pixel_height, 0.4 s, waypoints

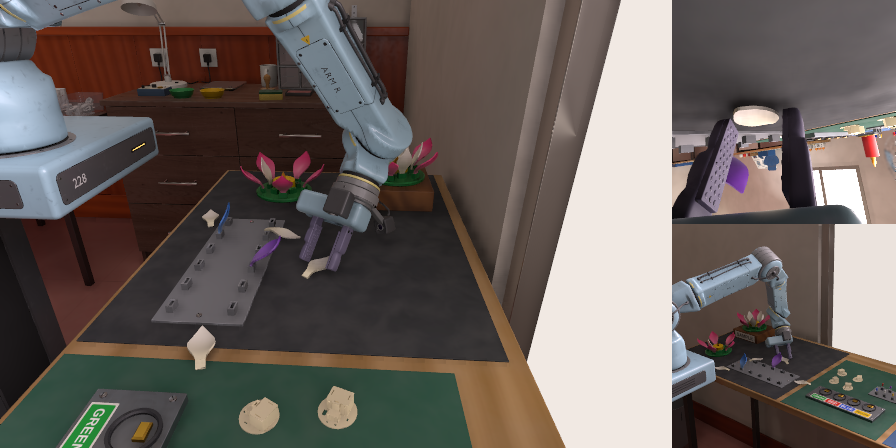R -8 308 512, -35 79 -51, 82 0 -57, 35. Camera 324, 0 44 90, 100 0 0

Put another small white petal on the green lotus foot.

R329260016500501500477
